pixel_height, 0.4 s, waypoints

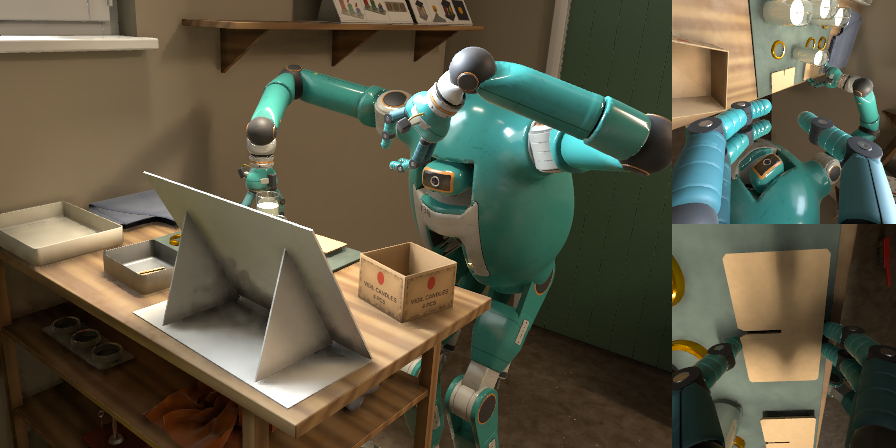R -173 518 1536, 0 100 0, 63 0 78, 78, tips 0 -51 146, 12 45 147, -12 45 147. L 117 243 1149, -43 70 57, -55 -71 45, 26, tips 0 23 145, 12 -21 147, -12 -21 147. Base. Camera 546, 1 32 95, 100 -4 0

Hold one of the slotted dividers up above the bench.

R260221028499500501483t500506500i500495500m500495500 L393151303500500500499t500500500i500500500m500500500 B500500500
